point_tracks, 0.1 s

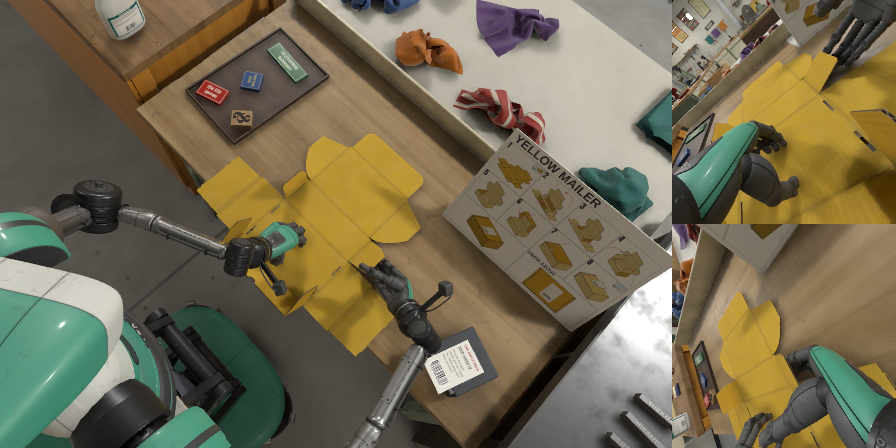R 86 94 1143, -74 -60 31, 40 -3 91, 96, tips 15 -12 123, 21 107 124, 4 107 125, -12 107 122, -28 105 102. L -119 72 1207, -3 33 94, -71 66 -25, 51, tips 16 -22 123, 21 -87 125, 4 -88 125, -12 -92 122, -28 -93 108. Base. Camera 1183, 5 -34 -94
0: (412.5, 296.9, 1.106)
1: (363.1, 266.3, 1.090)
2: (379.9, 261.0, 1.196)
3: (0.015, -0.012, 0.123)
4: (0.021, 0.107, 0.124)
5: (0.004, 0.107, 0.125)
6: (-0.012, 0.107, 0.122)
7: (-0.028, 0.105, 0.102)
10: (283.1, 237.9, 1.093)
11: (275.9, 262.2, 1.198)
12: (297.0, 242.8, 1.216)
13: (0.016, -0.022, 0.123)
14: (0.021, -0.087, 0.125)
15: (0.004, -0.088, 0.125)
16: (-0.012, -0.092, 0.122)
17: (-0.028, -0.093, 0.108)
base: (0.000, 0.000, 0.000)

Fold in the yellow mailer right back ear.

0: (408.3, 291.7, 1.088)
1: (352.3, 270.5, 1.081)
2: (374.7, 257.4, 1.180)
3: (0.015, -0.013, 0.123)
4: (0.021, 0.105, 0.124)
5: (0.004, 0.106, 0.125)
10: (288.2, 234.4, 1.109)
11: (271.8, 265.4, 1.198)
12: (298.7, 242.5, 1.234)
13: (0.015, -0.005, 0.124)
14: (0.021, -0.089, 0.125)
15: (0.004, -0.091, 0.125)
17: (-0.027, -0.093, 0.108)
